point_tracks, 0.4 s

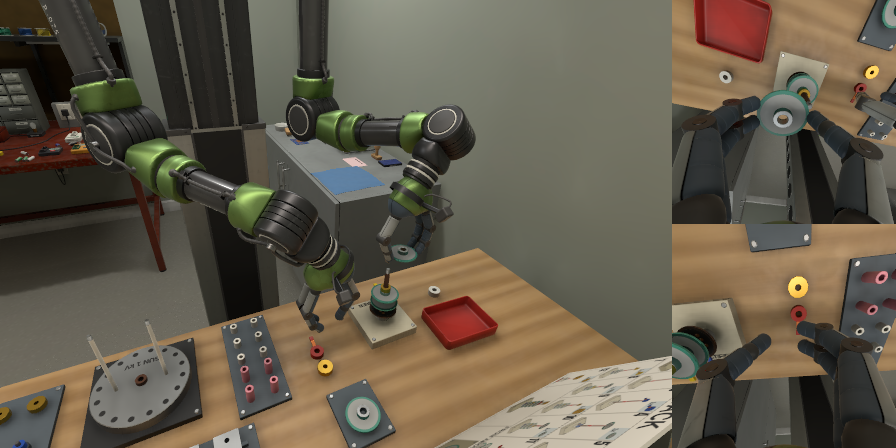R -14 176 626, -3 86 51, -91 19 -37, 28, tips 0 -23 145, 12 22 147, -12 22 147. L 133 52 658, -3 86 51, -84 25 -48, 51, tips 0 34 145, 12 -33 147, -12 -34 146. Base. Camera 561, 3 -86 -51
0: (328.5, 265.6, 0.565)
1: (339.1, 312.1, 0.635)
2: (315.7, 319.7, 0.617)
3: (0.000, -0.023, 0.145)
4: (0.012, 0.022, 0.147)
5: (-0.012, 0.022, 0.147)
10: (410.4, 194.5, 0.598)
11: (388.3, 254.4, 0.641)
12: (414.8, 244.0, 0.675)
13: (0.000, 0.034, 0.145)
14: (0.012, -0.033, 0.147)
15: (-0.012, -0.034, 0.146)
base: (0.000, 0.000, 0.000)

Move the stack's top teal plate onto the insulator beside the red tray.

0: (366.0, 211.3, 0.553)
1: (372.5, 264.8, 0.623)
2: (349.4, 271.1, 0.605)
4: (0.012, 0.023, 0.147)
5: (-0.012, 0.023, 0.147)
10: (436.3, 213.0, 0.671)
11: (418.3, 265.1, 0.717)
12: (433.7, 255.6, 0.748)
13: (0.000, 0.029, 0.145)
14: (0.012, -0.029, 0.146)
15: (-0.012, -0.029, 0.146)
